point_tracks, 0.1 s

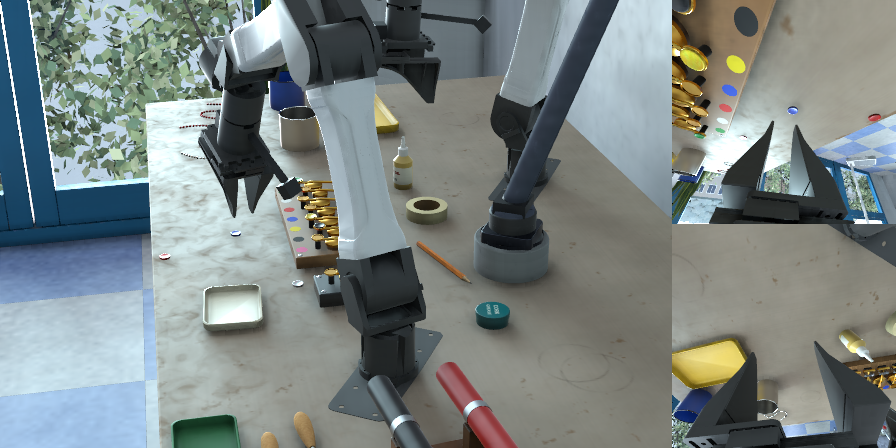R 148 -224 1840, -4 91 41, 17 41 -90, 75. L -135 -24 1602, -17 69 71, -88 22 -42, 26. Camera 705, -3 -90 -43
0: (428.7, 17.1, 1.791)
1: (416.9, 80.1, 1.883)
2: (430.8, 97.0, 1.798)
10: (251.2, 145.4, 1.517)
11: (227.3, 210.0, 1.592)
12: (256.4, 203.2, 1.612)

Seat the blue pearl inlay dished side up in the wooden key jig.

0: (428.6, 17.1, 1.791)
1: (416.7, 80.1, 1.883)
2: (430.6, 97.1, 1.798)
10: (244.9, 154.1, 1.522)
11: (220.5, 217.4, 1.597)
12: (249.2, 210.1, 1.618)
